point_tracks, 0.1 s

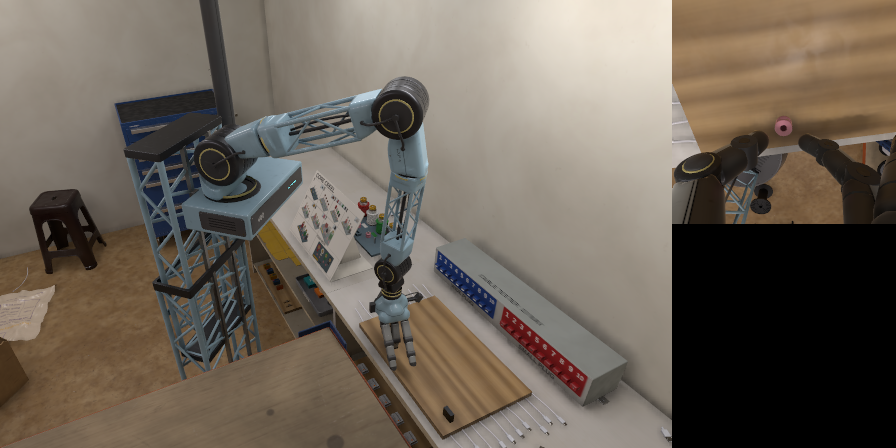R 165 352 1481, 2 84 54, 24 52 -82, 35, tips 0 -30 176, 30 124 157, 0 28 178, -30 125 157. Base. Camera 1156, -2 -85 -53
0: (389.4, 306.9, 1.416)
1: (384.8, 329.3, 1.503)
2: (390.6, 341.8, 1.459)
3: (0.000, -0.030, 0.176)
4: (0.030, 0.124, 0.157)
5: (0.000, 0.028, 0.178)
6: (-0.030, 0.125, 0.157)
base: (0.000, 0.000, 0.000)

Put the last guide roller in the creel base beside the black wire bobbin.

0: (389.1, 307.4, 1.418)
1: (384.7, 329.8, 1.505)
2: (390.4, 342.2, 1.460)
3: (0.000, -0.031, 0.176)
4: (0.030, 0.124, 0.158)
5: (0.000, 0.027, 0.178)
6: (-0.030, 0.125, 0.156)
